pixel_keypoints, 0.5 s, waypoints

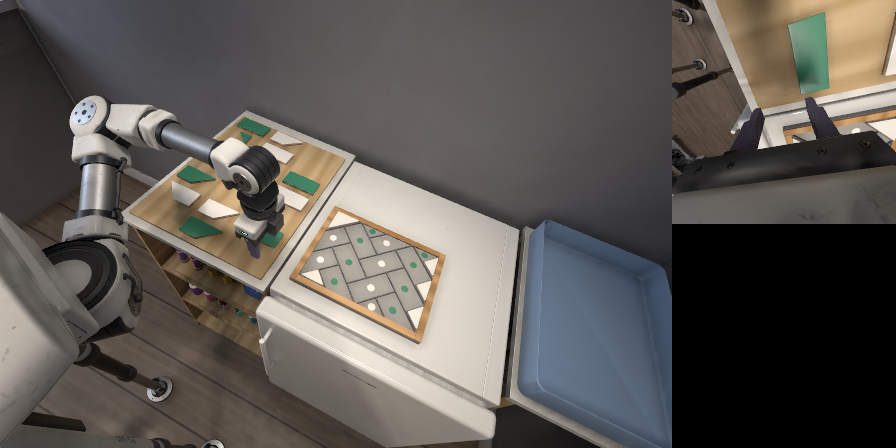R -163 40 708, -12 59 80, 42 -70 58, 58. Base. Camera 1537, 13 -59 -80

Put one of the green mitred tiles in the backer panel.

R353444557353512550375479548
